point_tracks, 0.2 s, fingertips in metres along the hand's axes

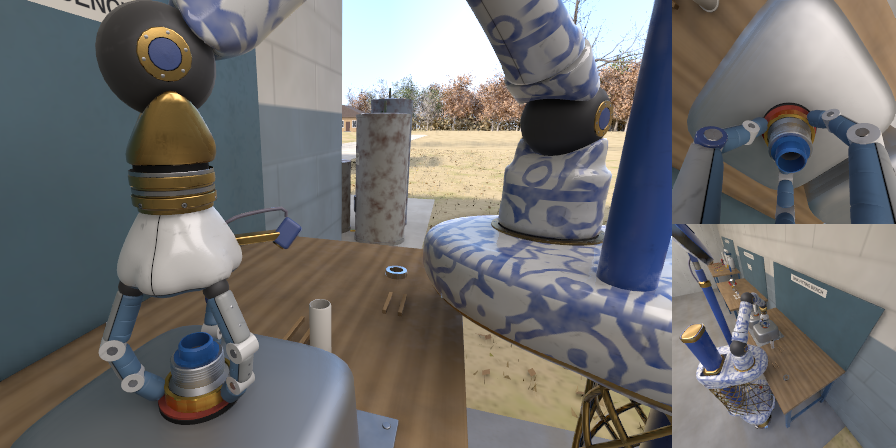R -124 129 312, 0 96 27, -6 27 -96, 52, tips 0 -29 146, 36 17 146, -27 18 146. Base. Camera 349, 0 -96 -27
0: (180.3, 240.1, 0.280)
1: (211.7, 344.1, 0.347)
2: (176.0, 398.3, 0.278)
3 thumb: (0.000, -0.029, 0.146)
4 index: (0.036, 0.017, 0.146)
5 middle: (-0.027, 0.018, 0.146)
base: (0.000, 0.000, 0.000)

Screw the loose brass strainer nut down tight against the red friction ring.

0: (180.1, 240.9, 0.279)
1: (215.4, 350.5, 0.337)
2: (172.5, 391.4, 0.285)
3 thumb: (0.000, -0.014, 0.141)
4 index: (0.012, 0.011, 0.139)
5 middle: (-0.010, 0.005, 0.138)
